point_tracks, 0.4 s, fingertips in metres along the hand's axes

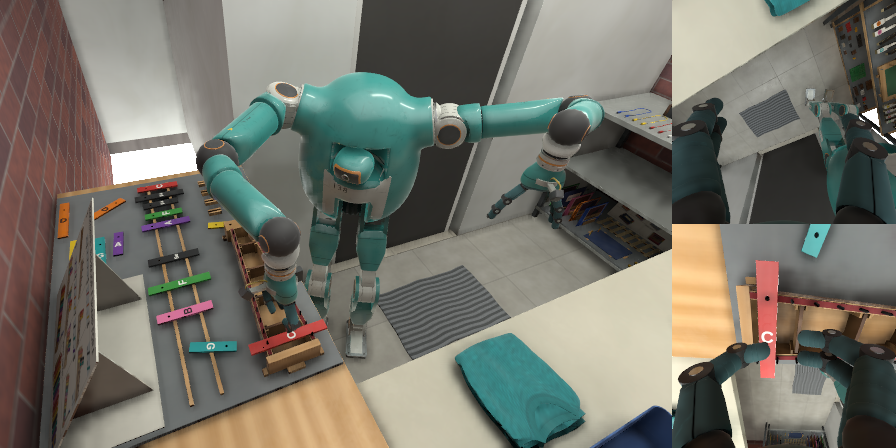R -117 201 851, -8 76 65, -53 -58 62, 27, tips 0 -23 129, 12 21 131, -12 21 130. L 450 -17 946, -8 76 65, -99 -11 2, 126, tips 0 75 145, 12 -74 147, -12 -74 147. Base. Camera 1646, 8 -76 -65
0: (279.8, 278.9, 0.774)
1: (285.5, 324.1, 0.837)
2: (275.9, 308.4, 0.866)
3 thumb: (0.000, -0.023, 0.129)
4 index: (0.012, 0.021, 0.131)
5 middle: (-0.012, 0.021, 0.130)
10: (543.8, 174.0, 0.868)
11: (492.3, 212.5, 0.947)
12: (553.4, 219.5, 0.944)
13 thumb: (0.000, 0.075, 0.145)
14 index: (0.012, -0.074, 0.147)
15 middle: (-0.012, -0.074, 0.147)
base: (0.000, 0.000, 0.000)

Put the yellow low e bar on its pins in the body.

0: (250.4, 255.2, 0.818)
1: (259.3, 298.8, 0.884)
2: (247.6, 286.1, 0.909)
10: (543.7, 174.0, 0.868)
11: (492.2, 212.5, 0.947)
12: (553.3, 219.4, 0.944)
